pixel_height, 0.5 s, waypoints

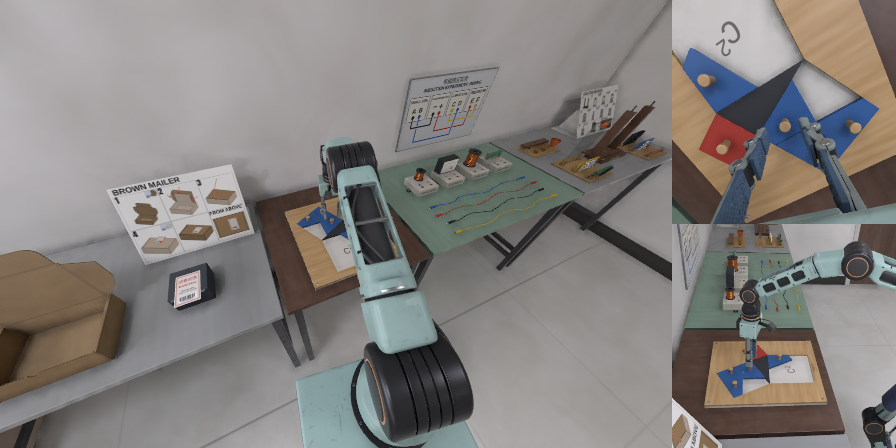R -17 681 715, 1 100 0, -99 1 -14, 45. Base. Camera 752, 0 72 69, 100 0 0

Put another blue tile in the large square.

R331218036500499501500
